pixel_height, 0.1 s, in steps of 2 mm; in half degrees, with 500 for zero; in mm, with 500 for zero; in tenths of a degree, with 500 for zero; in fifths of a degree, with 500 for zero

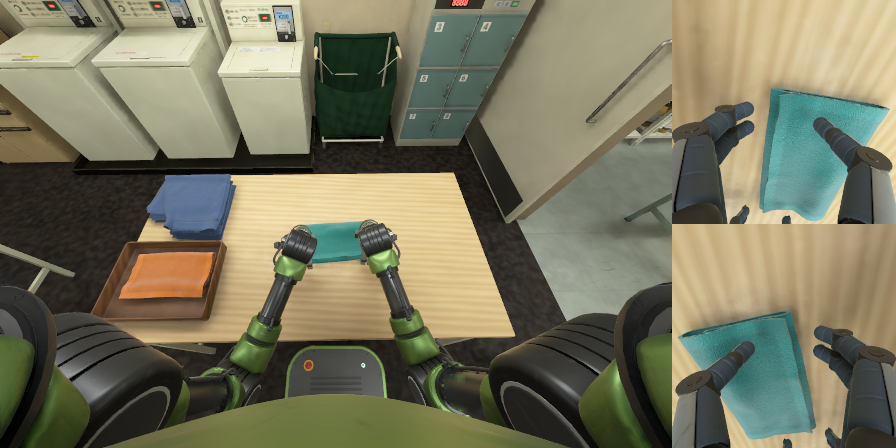R 106 769 374, 1 100 4, -4 4 -100, 65, tips 0 -42 145, 12 41 147, -12 40 147. L -107 769 356, -1 100 5, -16 -5 99, 65, tips 0 42 145, 12 -41 146, -12 -41 147. Base. Head 0 57. Camera 1619, 0 85 53, 100 0 0

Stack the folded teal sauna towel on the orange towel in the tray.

R364247422504498500501t500500500i500500500m500501500 L305252421504500500501t500500500i500500500m500500500 B500500500
